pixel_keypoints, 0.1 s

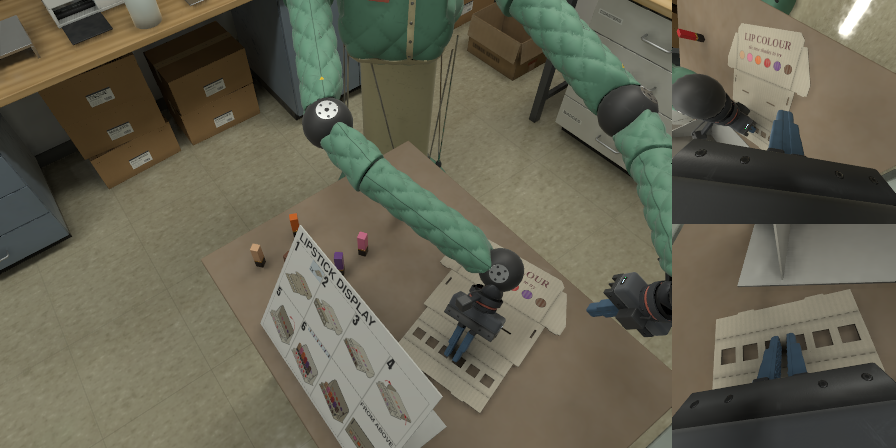R 251 275 1095, -40 88 27, -77 -48 43, 10. L 497 164 982, -34 24 91, 69 72 6, 0. Base. Camera 1931, -8 -59 -80

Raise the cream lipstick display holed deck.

R644611485623688487615679483 L813616500 B500500500
